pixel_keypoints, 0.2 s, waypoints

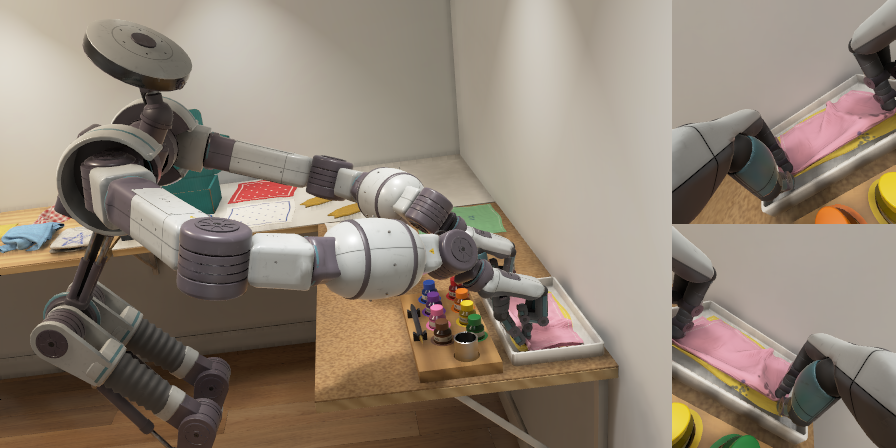R 383 218 1363, 28 90 34, 96 -27 -8, 0, tips 16 40 152, 27 55 152, 9 56 79. L 377 150 1556, 27 90 33, -96 26 8, 0, tips 22 -40 153, 28 -58 153, 9 -56 78. Base. Camera 759, -13 -93 -34

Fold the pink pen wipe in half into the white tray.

R678583500t505501500i496518503m500499510 L653527500t500498499i496485502m500502509 B500500500
